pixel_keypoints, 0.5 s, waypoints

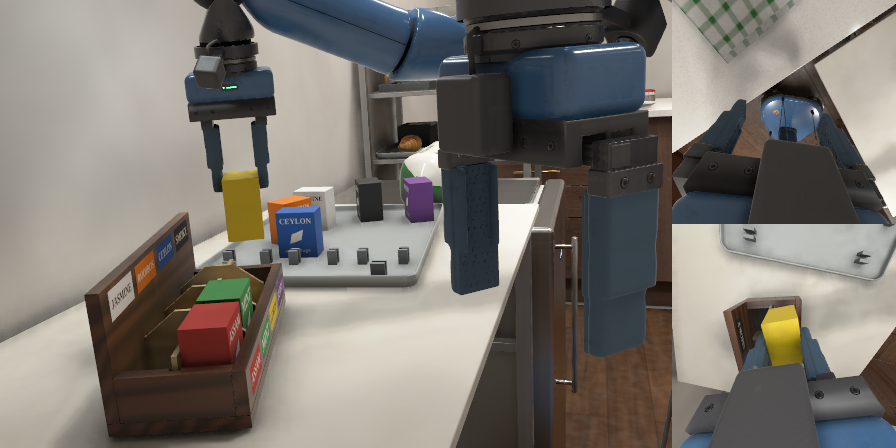R -111 -54 785, 6 94 32, 99 -10 10, 41. L 104 36 349, 8 97 23, -42 -17 89, 94. Base. Camera 287, -8 -97 -23

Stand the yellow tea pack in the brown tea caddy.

R376295391365469402417464391 B500500500
